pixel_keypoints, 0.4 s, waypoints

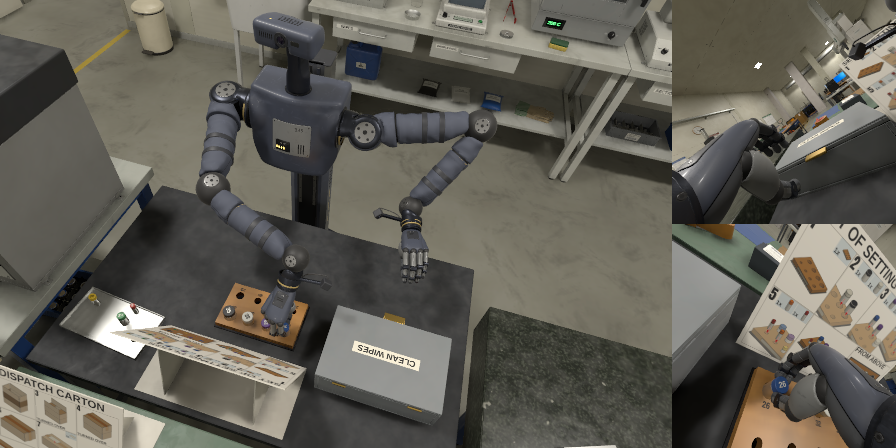R -148 292 1225, -5 64 76, -45 67 -59, 17, tips 16 30 124, 25 62 125, 7 61 125, -10 43 56, -22 42 51. L 200 150 1248, -9 99 8, 0 -8 100, 50, tips 15 -15 124, 21 -79 126, 4 -79 125, -12 -80 122, -27 -82 110. Base. Camera 2005, 6 -63 -77

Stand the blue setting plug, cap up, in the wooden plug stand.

R445624510450650506445659513t503528489i496483494m499487494r500500500l501499501 L572516500566573496570580503t500499500i500500500m500500500r500500500l500500500 B500500500
